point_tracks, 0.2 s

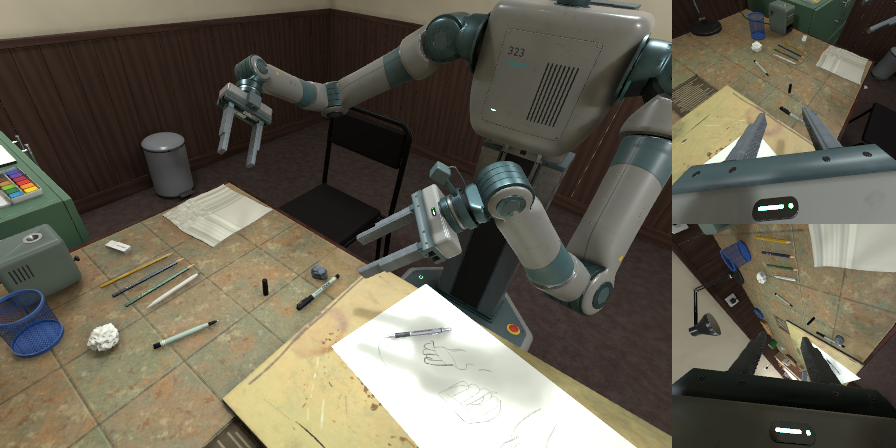R -232 -162 849, -4 92 -40, 69 31 65, 64. L 56 56 674, -78 42 46, 0 -74 67, 67. Camera 632, 6 -79 -61
0: (243.6, 113.3, 0.897)
1: (220.2, 145.8, 0.822)
2: (251.3, 161.5, 0.876)
10: (422.7, 226.6, 0.619)
11: (363.8, 235.4, 0.703)
12: (366.5, 272.5, 0.645)

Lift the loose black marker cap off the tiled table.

0: (231.9, 123.7, 0.870)
1: (212.9, 163.0, 0.805)
2: (239.4, 175.2, 0.866)
10: (386.7, 226.1, 0.636)
11: (338.6, 241.6, 0.725)
12: (338.8, 273.8, 0.669)
